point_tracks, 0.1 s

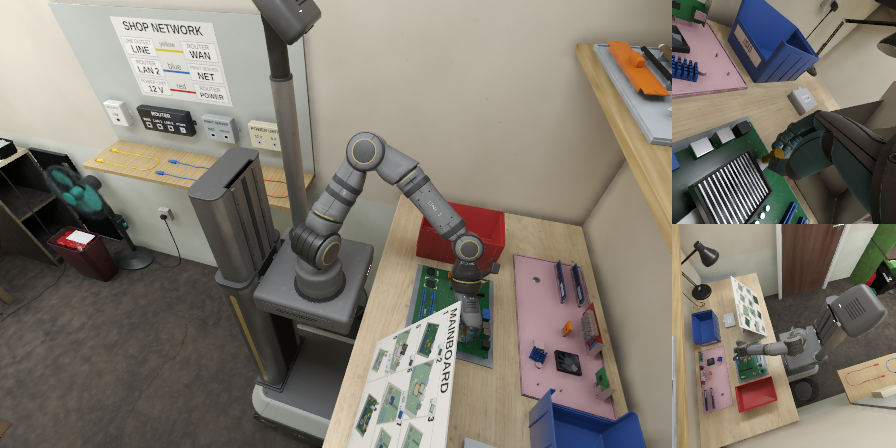R 311 259 825, 3 72 69, -2 69 -72, 10, tips 12 27 104, 21 49 105, 6 50 105. Base. Camera 839, -3 -72 -69
0: (477.5, 303.1, 0.742)
1: (462.9, 325.4, 0.835)
2: (466.0, 336.7, 0.814)
3: (0.012, 0.027, 0.104)
4: (0.021, 0.049, 0.105)
5: (0.006, 0.050, 0.105)
base: (0.000, 0.000, 0.000)

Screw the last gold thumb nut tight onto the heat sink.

0: (478.0, 303.0, 0.741)
1: (466.2, 327.7, 0.830)
2: (463.7, 334.2, 0.818)
3: (0.015, 0.042, 0.099)
4: (0.019, 0.042, 0.102)
5: (0.005, 0.043, 0.102)
